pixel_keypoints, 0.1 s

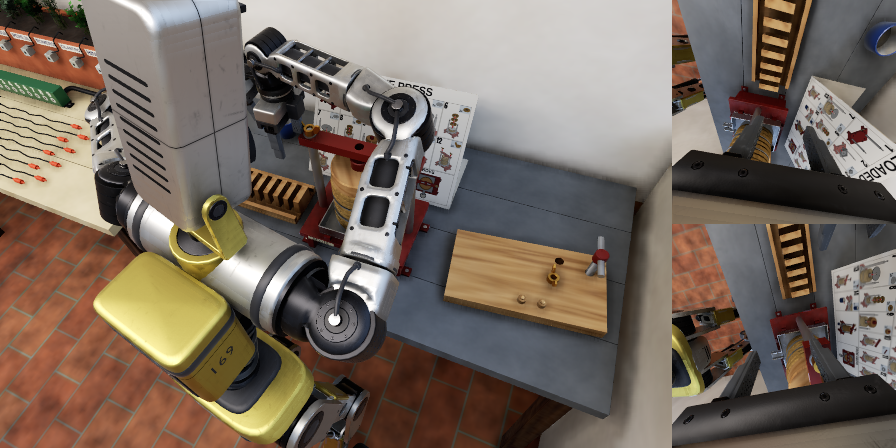R -98 -175 959, 9 59 80, 41 -76 50, 69. L -158 -262 1110, 40 64 65, 42 -76 50, 56. Base. Camera 999, -9 -58 -81

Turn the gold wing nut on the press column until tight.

R450295511449387509470343512 L407273500 B500500500
